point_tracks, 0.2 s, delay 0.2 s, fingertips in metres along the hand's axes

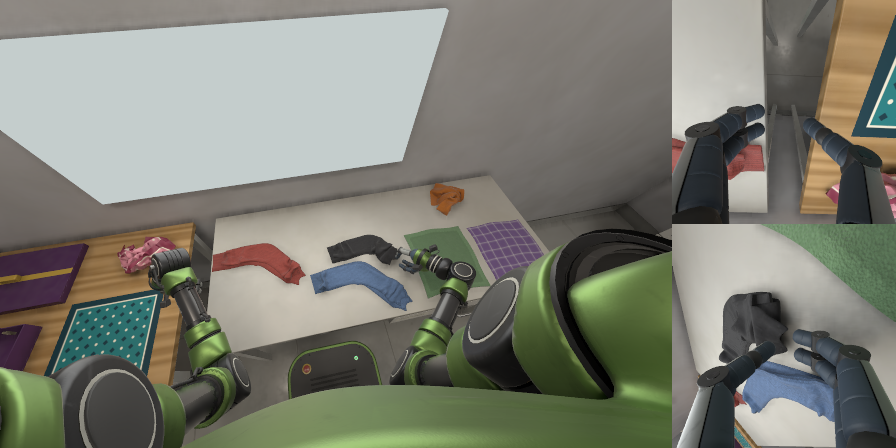R 257 143 919, -41 14 90, 61 77 16, 19, tips 0 -18 144, 12 18 146, -12 18 146. L -523 238 820, 0 54 84, -99 13 -9, 42, tips 0 30 145, 12 -29 147, -12 -29 147. Base. Head -11 57. Camera 1701, 0 -54 -84
0: (422.6, 259.1, 0.811)
1: (397.1, 255.3, 0.916)
2: (402.7, 262.7, 0.922)
3 thumb: (0.000, -0.018, 0.144)
4 index: (0.012, 0.018, 0.146)
5 middle: (-0.012, 0.018, 0.146)
10: (166.4, 278.9, 0.719)
11: (177.8, 291.7, 0.817)
12: (196.1, 289.0, 0.822)
13 thumb: (0.000, 0.030, 0.145)
14 index: (0.012, -0.029, 0.147)
15 middle: (-0.012, -0.029, 0.147)
base: (0.000, 0.000, 0.000)
head: (-0.188, 0.996)

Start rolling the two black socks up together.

0: (419.2, 262.1, 0.837)
1: (393.0, 255.1, 0.936)
2: (398.5, 263.3, 0.948)
3 thumb: (0.000, -0.022, 0.146)
4 index: (0.012, 0.020, 0.146)
5 middle: (-0.012, 0.020, 0.146)
10: (166.3, 278.9, 0.719)
11: (177.7, 291.8, 0.817)
12: (196.1, 289.1, 0.822)
